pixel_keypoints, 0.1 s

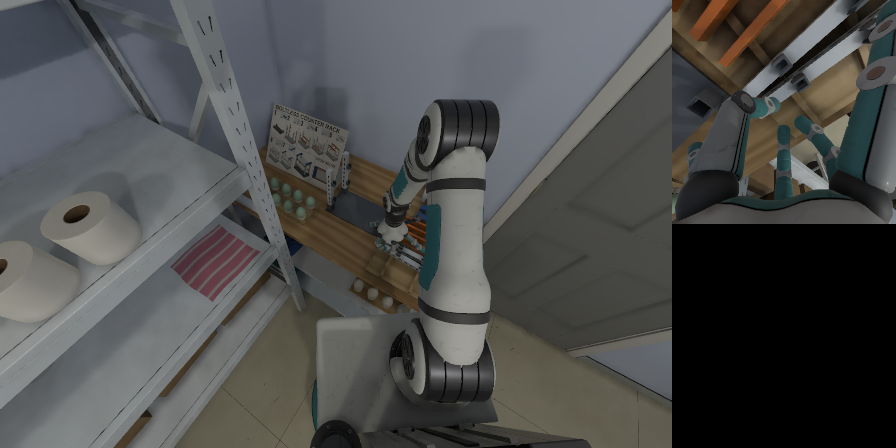R 210 83 995, 8 62 78, -59 66 -46, 28, tips 0 -22 147, 113 -37 129, 13 18 146, -13 18 147, -113 -37 129. Base. Camera 952, 0 -57 -82

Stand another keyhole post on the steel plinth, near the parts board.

R555507517556526518549542514t500500500i500500500m500500500r500500500l501500500 B500500500
